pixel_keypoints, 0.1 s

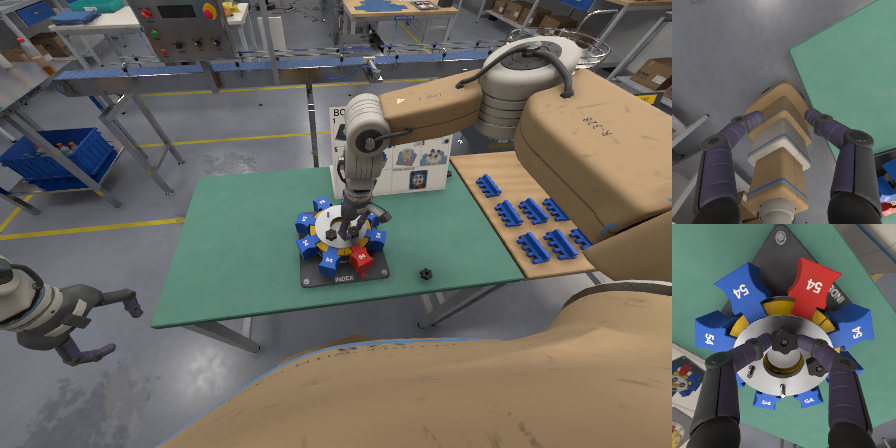R 49 18 610, 0 58 81, -69 59 -42, 24, tips 0 -20 145, 0 21 146. L -411 203 430, 0 58 82, 29 -78 55, 47, tips 0 32 146, 0 -32 146. Base. Head -17 54. Camera 622, 0 -58 -82

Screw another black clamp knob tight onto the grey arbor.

R520464499522506488511511510t500532483i500455472 L224633501301628504270687497t500500500 E501500
